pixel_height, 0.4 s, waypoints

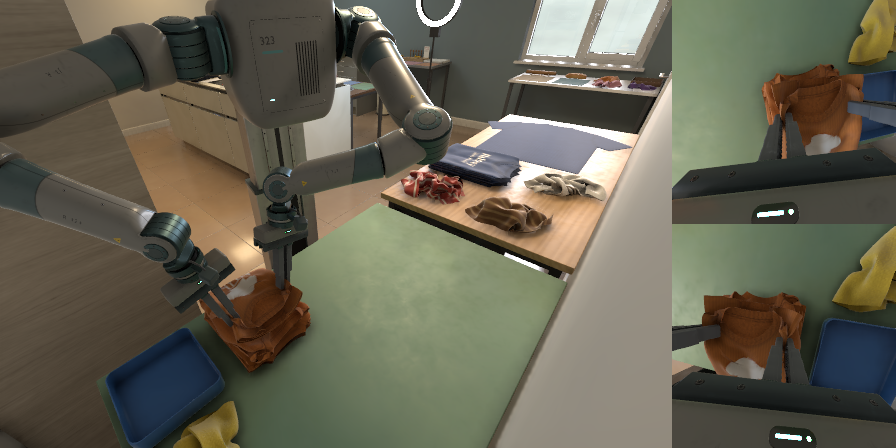R -263 570 457, 20 97 10, -68 21 -70, 7. L -158 570 565, -9 98 -20, -68 -21 -70, 7. Base. Camera 699, -2 57 82, 100 4 0

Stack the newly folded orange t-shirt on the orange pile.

R238327108502499502498 L288290108502500502499 B500500500
